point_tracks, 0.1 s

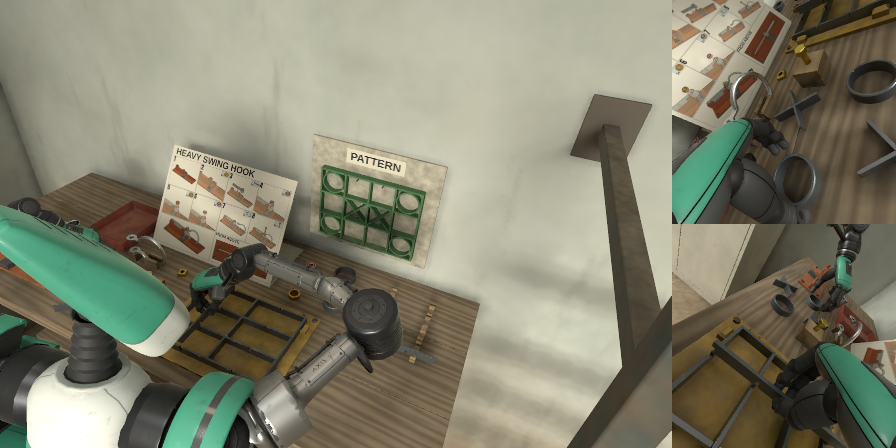R -309 208 1065, -11 81 57, -94 -27 19, 0, tips 15 40 124, 23 55 125, 3 53 125, -9 40 60, -20 38 54. L -662 117 1190, -6 82 57, -94 15 -31, 72, tips 15 -1 125, 23 -88 125, 6 -88 125, -10 -40 66, -21 -39 59. Base. Camera 851, 6 -82 -57
0: (204.6, 271.9, 0.996)
1: (211.1, 310.2, 1.063)
2: (203.7, 307.7, 1.067)
3: (0.015, 0.040, 0.124)
4: (0.023, 0.055, 0.125)
5: (0.003, 0.053, 0.125)
6: (-0.009, 0.040, 0.060)
7: (-0.020, 0.038, 0.054)
10: (78.9, 230.3, 1.122)
11: (71.7, 269.2, 1.176)
12: (109.5, 263.2, 1.205)
13: (0.015, -0.001, 0.125)
14: (0.023, -0.088, 0.125)
15: (0.006, -0.088, 0.125)
16: (-0.010, -0.040, 0.066)
17: (-0.021, -0.039, 0.059)
base: (0.000, 0.000, 0.000)

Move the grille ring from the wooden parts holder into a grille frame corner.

0: (204.7, 272.9, 0.998)
1: (211.2, 311.1, 1.065)
2: (203.9, 308.6, 1.069)
3: (0.018, 0.065, 0.113)
4: (0.021, 0.043, 0.120)
5: (0.005, 0.041, 0.119)
6: (-0.010, 0.040, 0.059)
10: (79.1, 232.2, 1.124)
11: (73.1, 270.7, 1.179)
12: (108.4, 265.1, 1.206)
13: (0.015, -0.002, 0.125)
14: (0.023, -0.083, 0.125)
15: (0.006, -0.083, 0.125)
